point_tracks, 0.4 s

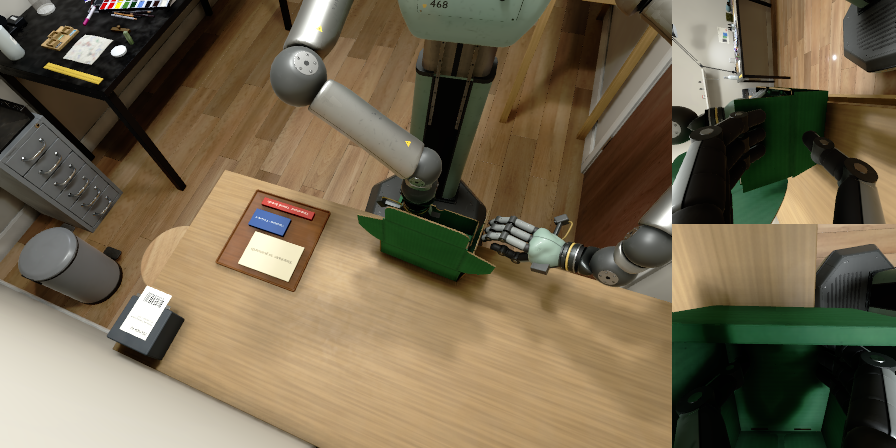R 199 27 1030, 10 46 88, 35 -84 41, 77, tips 0 -49 145, 23 47 146, 0 46 146, -23 45 146. L 368 36 906, -69 -19 70, 45 64 62, 42, tips 0 31 145, 23 -29 147, 0 -29 147, -23 -29 146. Base. Camera 1774, -9 -47 -88
0: (414.3, 210.7, 0.924)
1: (405.4, 249.2, 1.010)
2: (415.5, 217.6, 1.050)
3: (0.000, -0.049, 0.145)
4: (0.023, 0.047, 0.146)
5: (0.000, 0.046, 0.146)
6: (-0.023, 0.045, 0.146)
10: (549.1, 251.1, 0.823)
11: (496.3, 246.4, 0.926)
12: (490.9, 230.1, 0.887)
13: (0.000, 0.031, 0.145)
14: (0.023, -0.029, 0.147)
15: (0.000, -0.029, 0.147)
16: (-0.023, -0.029, 0.146)
base: (0.000, 0.000, 0.000)

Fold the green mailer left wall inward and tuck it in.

0: (413.4, 211.9, 0.936)
1: (404.4, 249.9, 1.021)
2: (414.0, 218.9, 1.062)
4: (0.023, 0.047, 0.147)
5: (0.000, 0.046, 0.147)
6: (-0.023, 0.046, 0.147)
10: (541.5, 240.7, 0.824)
11: (489.7, 242.5, 0.927)
12: (481.8, 226.7, 0.890)
13: (0.000, 0.031, 0.144)
15: (0.000, -0.030, 0.147)
16: (-0.023, -0.029, 0.147)
